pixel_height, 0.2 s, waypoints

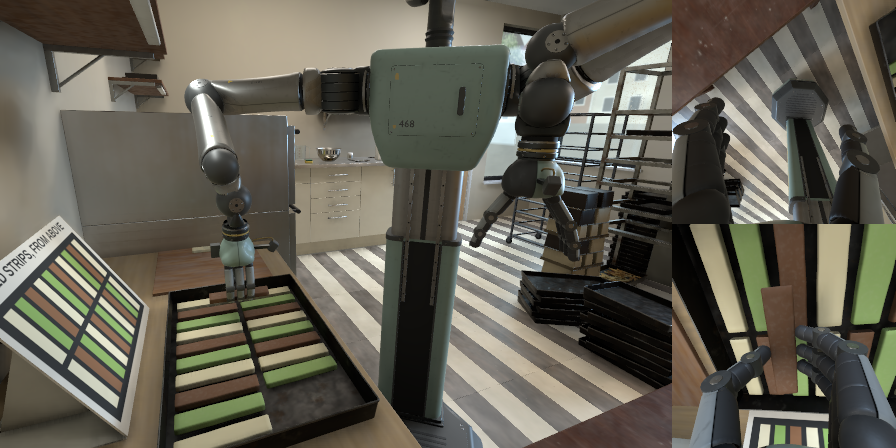R -230 397 789, -4 99 11, 35 12 -93, 28, tips 0 -24 145, 23 21 146, 0 22 146, -23 22 146. L 329 196 587, 0 100 0, -96 0 27, 126, tips 0 76 145, 23 -74 147, 0 -74 147, -23 -74 147. Base. Camera 472, 0 27 96, 100 -2 0

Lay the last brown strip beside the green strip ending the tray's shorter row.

R247298075502499501485t500503499i500498499m500499499r500499500 L521242276500500500500 B500500500
